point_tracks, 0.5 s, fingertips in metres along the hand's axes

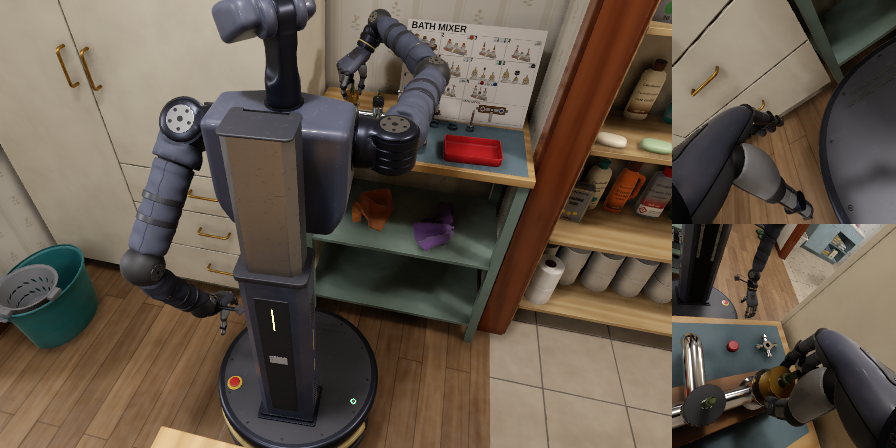R 50 -413 1460, -3 73 68, -81 38 -44, 24, tips 17 19 125, 15 72 125, 6 45 63, -10 43 56, -22 42 51. L -351 304 1519, -1 73 68, -16 67 -72, 96, tips 15 12 123, 21 -106 124, 4 -106 125, -13 -107 122, -28 -104 102. Base. Camera 1673, 1 -73 -68
0: (352.9, 55.1, 1.378)
1: (356.4, 90.5, 1.470)
2: (345.2, 94.1, 1.450)
3 thumb: (0.017, 0.019, 0.125)
4 index: (0.015, 0.072, 0.125)
5 middle: (0.006, 0.045, 0.063)
6 ring: (-0.010, 0.043, 0.056)
7 little: (-0.022, 0.042, 0.051)
10: (222.5, 292.5, 1.437)
11: (222.2, 330.3, 1.477)
12: (233.6, 301.4, 1.561)
13 thumb: (0.015, 0.012, 0.123)
14 index: (0.021, -0.106, 0.124)
15 middle: (0.004, -0.106, 0.125)
16 ring: (-0.013, -0.107, 0.122)
17 little: (-0.028, -0.104, 0.102)
base: (0.000, 0.000, 0.000)

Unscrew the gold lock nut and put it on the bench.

0: (352.6, 55.2, 1.378)
1: (357.0, 90.4, 1.471)
2: (344.8, 94.4, 1.450)
3 thumb: (0.016, 0.017, 0.125)
4 index: (0.015, 0.075, 0.125)
7 little: (-0.021, 0.041, 0.051)
